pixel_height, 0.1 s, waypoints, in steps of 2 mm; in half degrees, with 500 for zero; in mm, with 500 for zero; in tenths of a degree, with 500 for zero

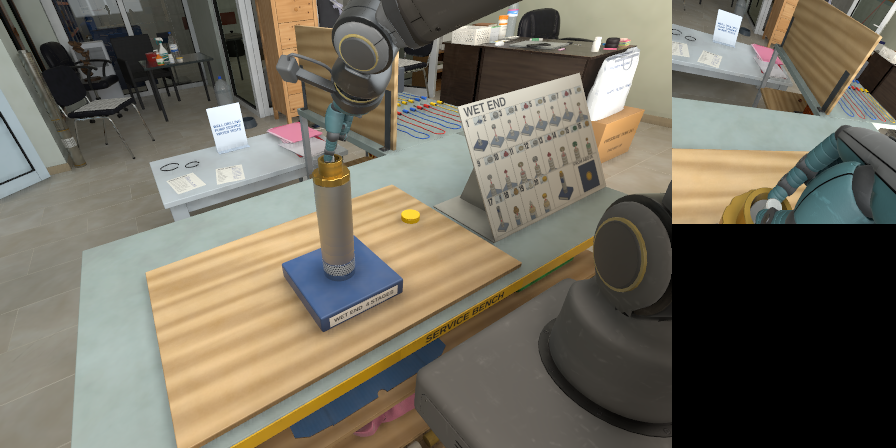R -24 210 507, -34 94 6, 18 0 98, 1, tips 13 30 104, 13 49 105, 5 38 53. Base. Camera 1273, -4 56 83, 100 7 0

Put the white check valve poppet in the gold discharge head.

R329153531500500500499t500504499i501496499m500500500 B500500500
